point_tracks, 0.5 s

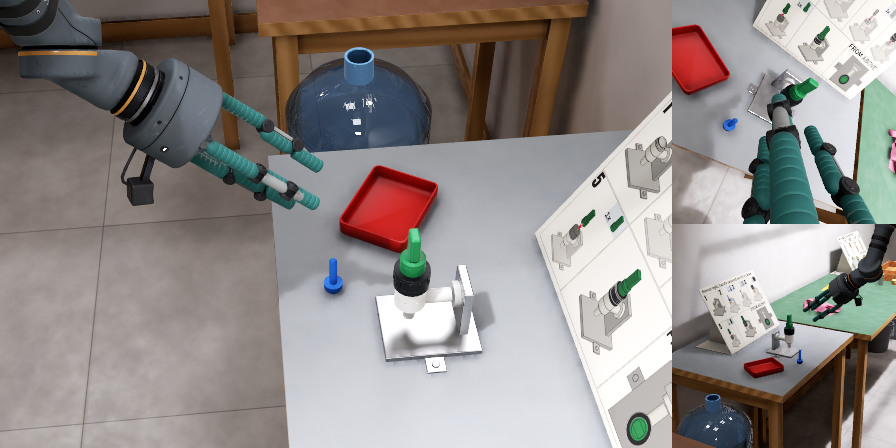R -41 -42 1042, 76 43 48, 64 -43 -63, 46. Camera 936, -1 -69 -72
0: (210.2, 134.4, 0.984)
1: (280.9, 198.6, 1.063)
2: (317.4, 171.7, 1.021)

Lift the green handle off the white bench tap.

0: (250.3, 143.7, 0.971)
1: (318.4, 198.8, 1.058)
2: (354.4, 191.0, 1.006)
